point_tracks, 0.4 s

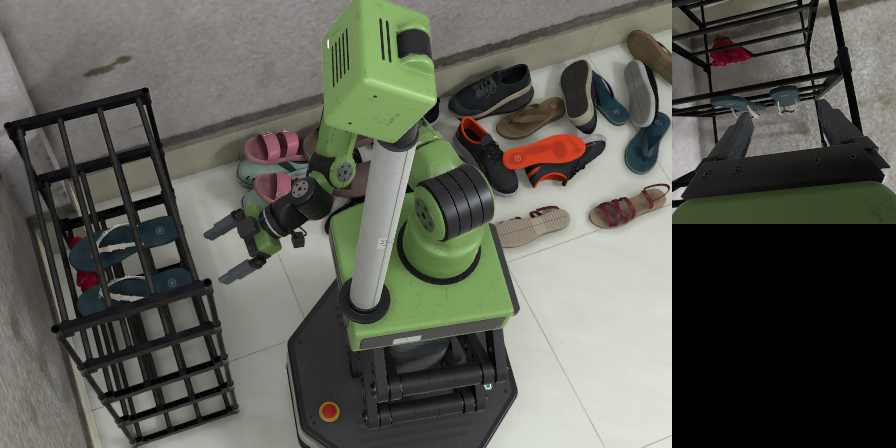R -227 63 1701, -81 50 31, 35 84 -42, 90. Camera 2225, 5 -47 -88
0: (267.1, 225.0, 1.664)
1: (210.6, 231.6, 1.725)
2: (227.2, 279.8, 1.678)

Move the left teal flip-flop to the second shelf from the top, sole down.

done
